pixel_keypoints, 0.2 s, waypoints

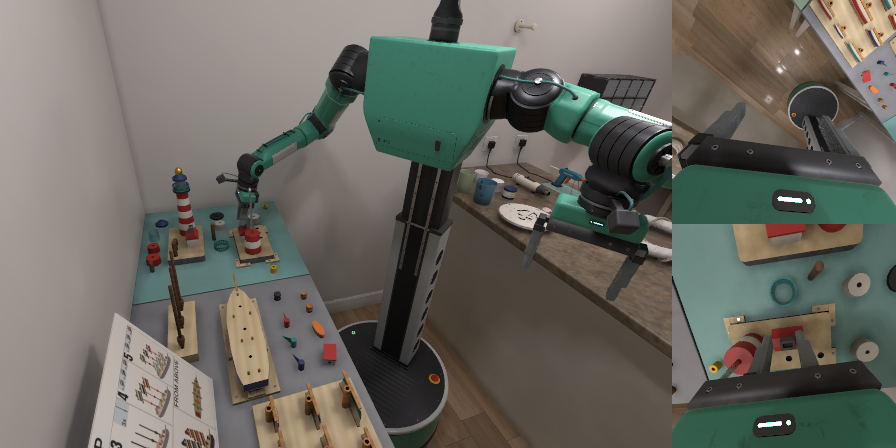R -348 -17 1313, -27 87 40, -39 -48 78, 34. L 370 82 571, -7 86 50, -82 -34 46, 110. Base. Camera 782, 7 -86 -50

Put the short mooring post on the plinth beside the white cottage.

R396447478393498476389488475 L763476499 B500500500
